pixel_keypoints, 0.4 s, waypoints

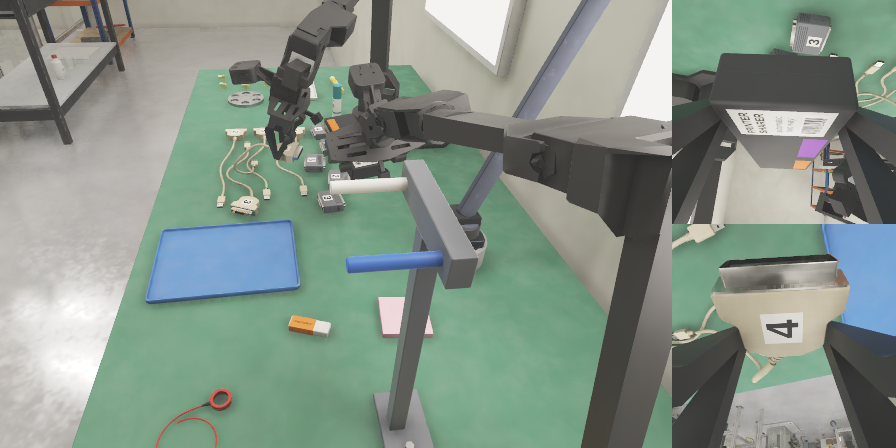R -107 -143 858, -30 72 62, -17 60 -78, 41. L 46 -111 783, -15 14 98, -96 19 -18, 57. Camera 552, 2 -80 -60

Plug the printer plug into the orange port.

R447255431430347421433365427 L537323461497380459534366466
